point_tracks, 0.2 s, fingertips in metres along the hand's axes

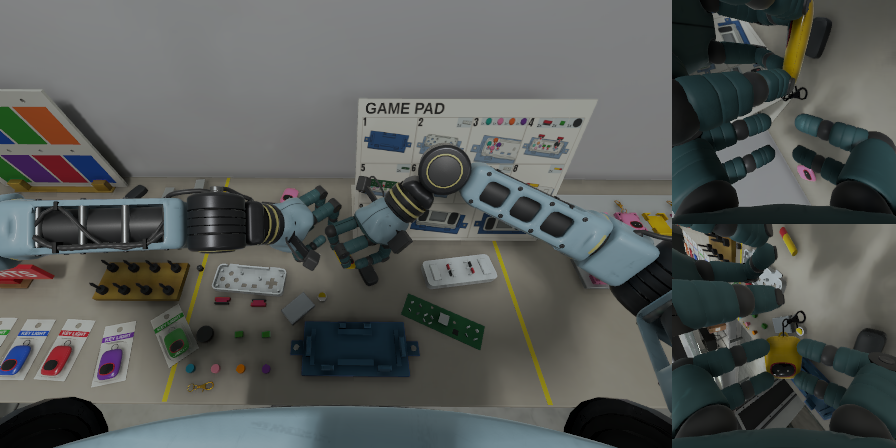R 8 64 494, -64 64 42, 64 14 76, 22, tips 18 -20 108, 19 19 107, -19 18 107, -19 -18 107. L -19 3 533, 57 2 82, -54 76 36, 20, tips 18 17 109, 19 -19 109, -19 -16 109, -19 16 109. Base. Head 0 56. Camera 1322, 0 -56 -83
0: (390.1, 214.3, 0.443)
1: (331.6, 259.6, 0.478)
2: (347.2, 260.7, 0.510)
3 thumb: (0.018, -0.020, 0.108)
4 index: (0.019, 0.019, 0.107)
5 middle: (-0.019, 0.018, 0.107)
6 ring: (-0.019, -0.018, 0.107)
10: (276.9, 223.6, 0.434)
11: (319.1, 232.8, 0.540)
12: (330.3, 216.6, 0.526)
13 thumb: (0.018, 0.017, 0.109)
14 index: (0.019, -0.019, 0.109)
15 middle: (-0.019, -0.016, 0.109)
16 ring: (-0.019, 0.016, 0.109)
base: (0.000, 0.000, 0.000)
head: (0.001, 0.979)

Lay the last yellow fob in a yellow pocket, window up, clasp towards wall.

0: (405.6, 215.3, 0.439)
1: (348.3, 261.3, 0.479)
2: (357.9, 261.9, 0.500)
3 thumb: (0.019, -0.011, 0.103)
4 index: (0.019, 0.003, 0.092)
5 middle: (-0.019, 0.006, 0.100)
6 ring: (-0.019, -0.003, 0.095)
10: (259.9, 220.2, 0.439)
11: (304.5, 230.4, 0.546)
12: (316.2, 211.9, 0.530)
13 thumb: (0.018, 0.023, 0.109)
14 index: (0.019, -0.023, 0.109)
15 middle: (-0.019, -0.022, 0.109)
16 ring: (-0.019, 0.022, 0.109)
head: (-0.001, 0.977)
